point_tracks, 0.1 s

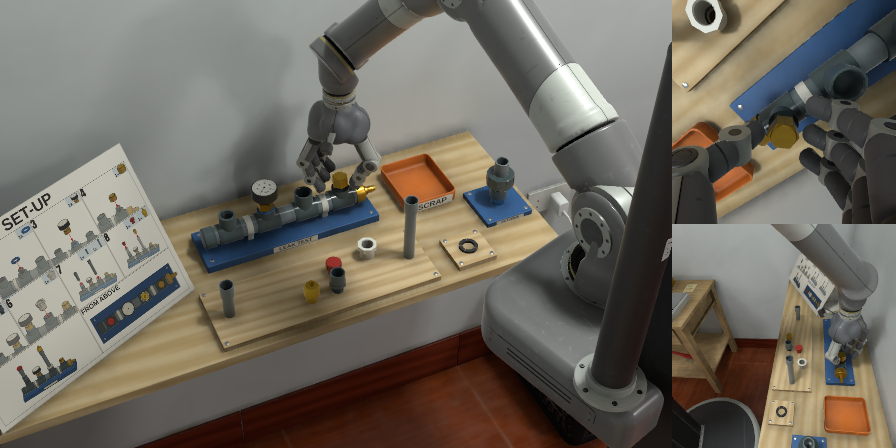R 7 -92 2008, 1 73 69, -95 -20 22, 37, tips 0 -31 175, 30 29 178, 0 29 178, -30 29 178. Base. Camera 1395, -1 -73 -68
0: (338.4, 124.2, 1.926)
1: (353.2, 177.2, 2.002)
2: (324.4, 171.4, 2.015)
3: (0.000, -0.031, 0.175)
4: (0.030, 0.029, 0.178)
5: (0.000, 0.029, 0.178)
6: (-0.030, 0.029, 0.178)
base: (0.000, 0.000, 0.000)

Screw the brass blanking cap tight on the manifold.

0: (338.5, 124.2, 1.927)
1: (353.7, 172.8, 2.012)
2: (324.1, 176.1, 2.005)
6: (-0.030, 0.028, 0.178)
